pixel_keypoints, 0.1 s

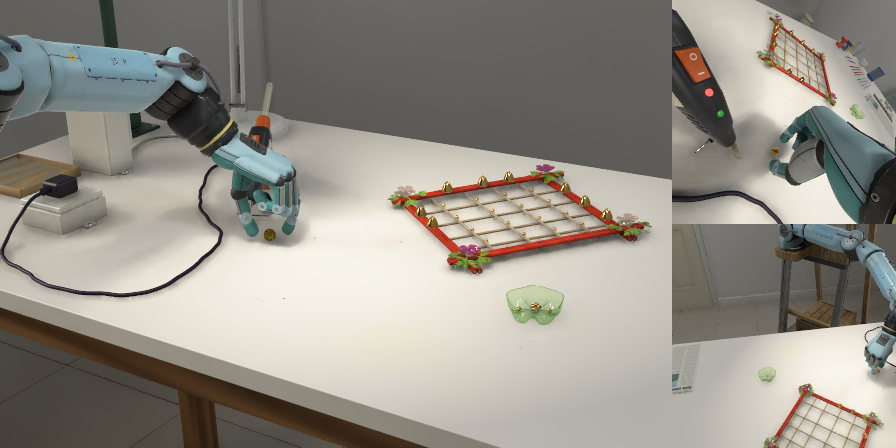R -90 2 1519, 5 93 37, 100 -5 0, 18, tips 15 24 124, 15 70 125, 6 44 74, -10 40 66, -22 39 60. Camera 586, -4 -93 -37

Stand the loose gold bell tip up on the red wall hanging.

R427384503418510503449508503t500500500i500500500m500500499r500500500l500500500
